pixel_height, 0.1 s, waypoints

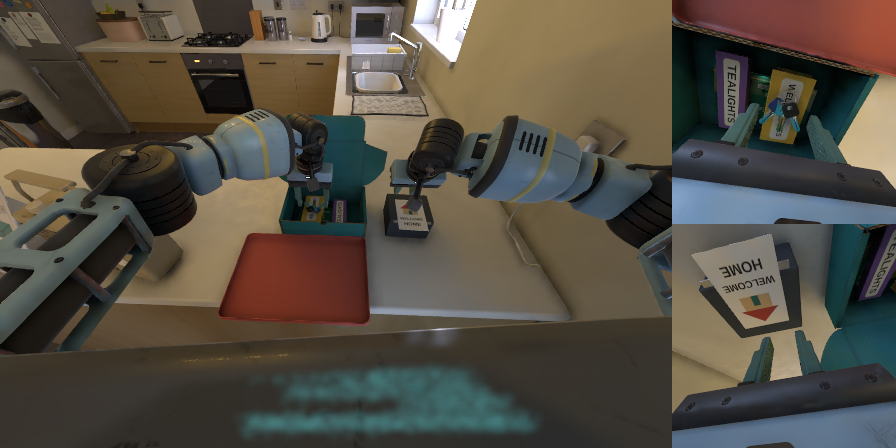R 183 390 461, 2 87 49, -100 0 5, 30. L -67 448 475, -1 100 1, -100 -2 5, 65. Base. Head -3 49. Camera 525, 0 75 66, 100 0 0

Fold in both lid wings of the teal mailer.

R404187139497507505505 L309188124500500500500 B500500500 E503495
